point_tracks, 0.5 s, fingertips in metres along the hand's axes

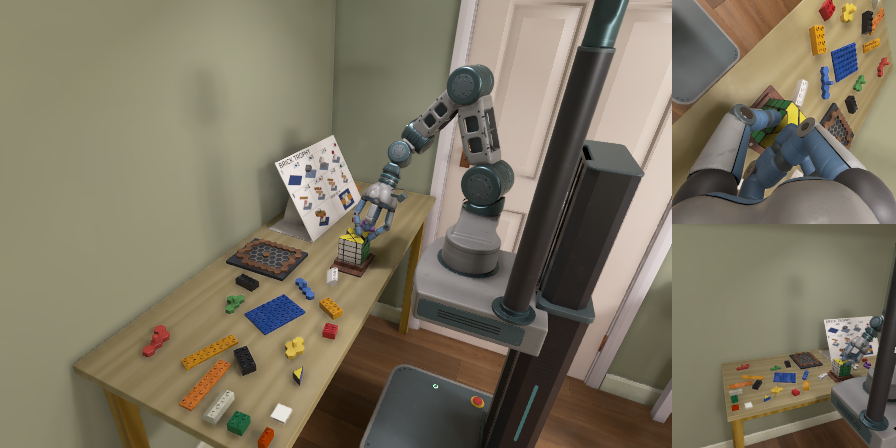R 89 27 1201, -41 91 0, -88 -40 25, 16, tips 0 -18 158, -23 0 97, 0 16 158, 14 0 132. Base. Camera 701, 4 -88 -47
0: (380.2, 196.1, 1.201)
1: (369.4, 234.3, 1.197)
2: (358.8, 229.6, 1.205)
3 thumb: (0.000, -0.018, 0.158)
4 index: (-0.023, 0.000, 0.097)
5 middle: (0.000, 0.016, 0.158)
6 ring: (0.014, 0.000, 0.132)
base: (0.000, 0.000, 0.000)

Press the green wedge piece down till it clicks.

0: (380.2, 196.1, 1.201)
1: (371.7, 235.4, 1.195)
2: (356.6, 228.6, 1.207)
3 thumb: (0.000, -0.025, 0.158)
4 index: (-0.023, 0.000, 0.098)
5 middle: (0.000, 0.025, 0.158)
6 ring: (0.016, 0.000, 0.129)
